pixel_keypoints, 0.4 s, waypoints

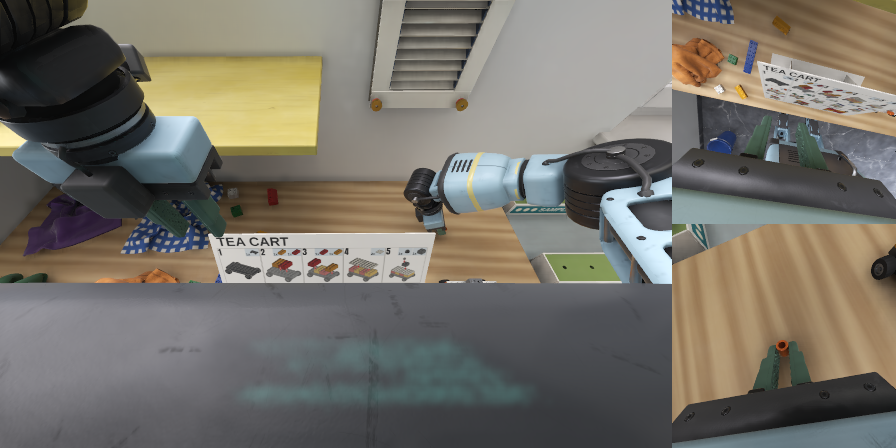R 328 14 700, 55 51 66, -13 83 -54, 15. L -162 1 261, 0 55 84, 100 0 0, 35. Base. Head 0 57. Camera 622, 0 -55 -84

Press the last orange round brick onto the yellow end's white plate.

R577481545602501495603509506 L274365499 B500500500 E500499
